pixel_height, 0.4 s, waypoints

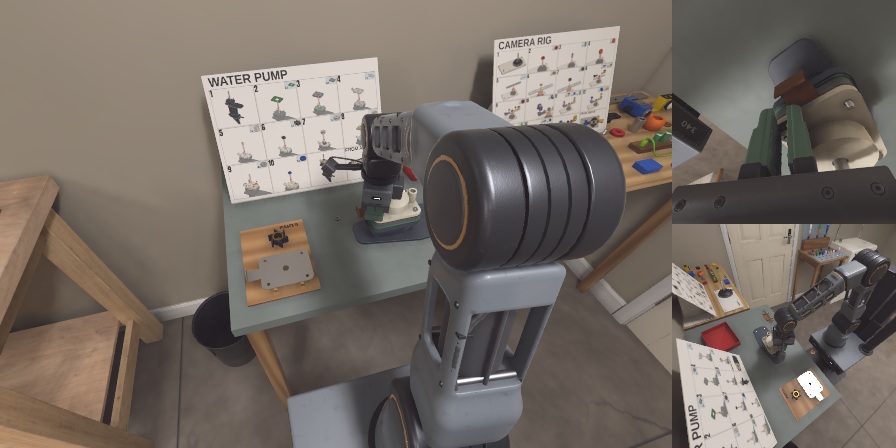R 81 493 468, 0 100 1, 16 -1 99, 10. Base. Head -14 49. Camera 590, 0 75 66, 100 0 0

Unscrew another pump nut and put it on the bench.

R374213097500463500490
